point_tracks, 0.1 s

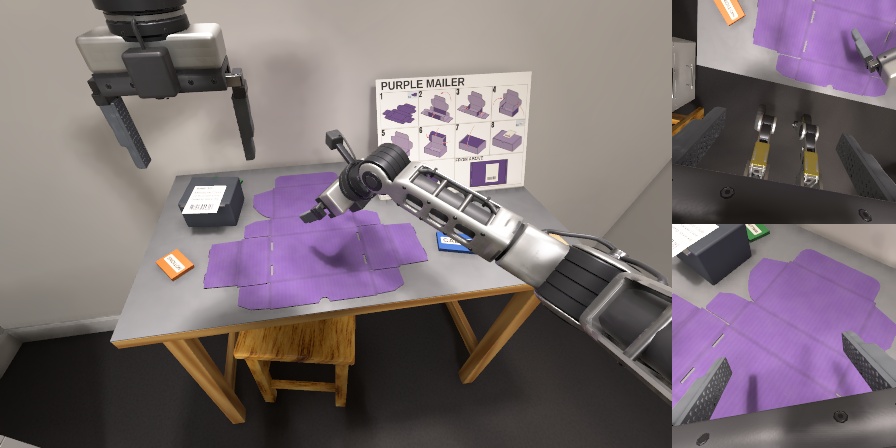R -24 -52 637, -47 15 87, 61 -66 44, 110. L -163 -84 349, 0 73 69, 99 -10 11, 110. Base. Camera 1298, 0 -73 -69
0: (353.0, 183.4, 0.532)
1: (303.2, 218.3, 0.608)
2: (342.1, 179.9, 0.665)
10: (151.4, 29.5, 0.267)
11: (251.9, 146.2, 0.357)
12: (135.2, 154.8, 0.342)
base: (0.000, 0.000, 0.000)

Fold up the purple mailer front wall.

0: (341.7, 176.5, 0.526)
1: (295.2, 217.4, 0.600)
2: (339.1, 184.9, 0.662)
10: (151.1, 28.8, 0.267)
11: (251.8, 145.7, 0.356)
12: (135.0, 154.4, 0.342)
